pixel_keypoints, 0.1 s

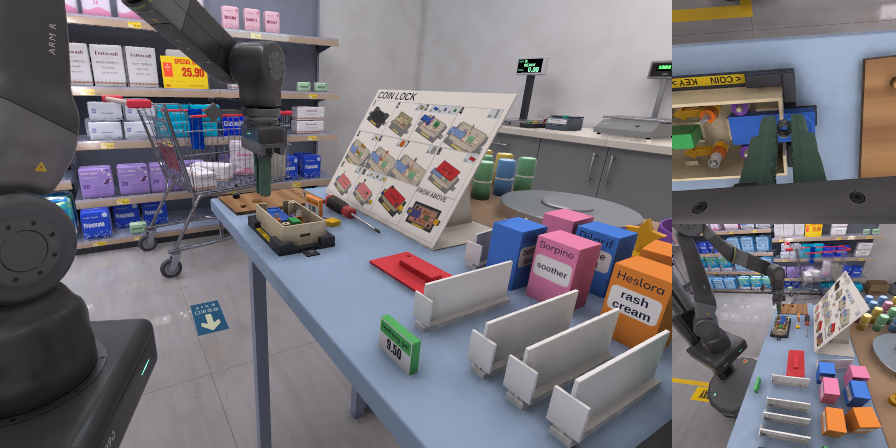R -143 -70 760, -3 94 33, -50 -30 81, 10. Base. Camera 266, 3 -94 -33

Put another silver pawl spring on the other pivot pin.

R433356446437456454433453445 B500500500
